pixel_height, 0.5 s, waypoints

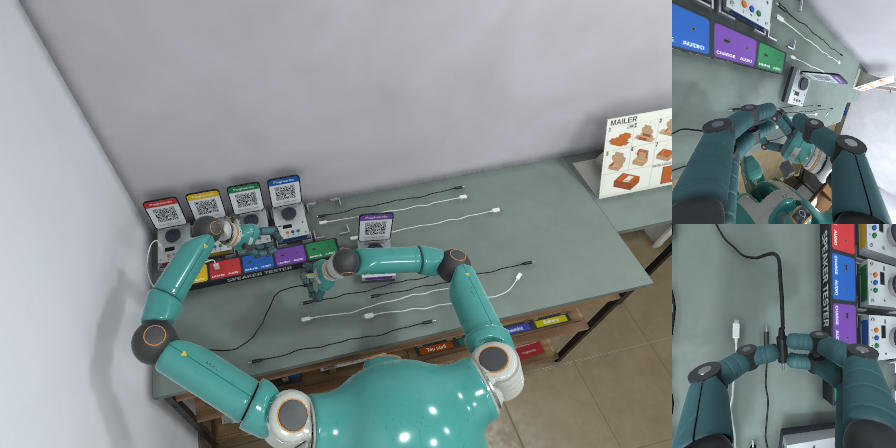R -101 1271 708, -49 85 18, -25 -33 91, 6, tips 0 -13 129, 12 10 130, -12 9 130. L -187 1117 759, 61 73 32, 67 -69 28, 18, tips 0 18 145, 12 -17 147, -12 -17 147. Base. Camera 1388, -1 80 59, 100 1 0

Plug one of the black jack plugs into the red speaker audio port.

R283264162522487532494t500504498i500497498m500497498 L255246252500500500501t500501500i500499500m500500500 B500500500
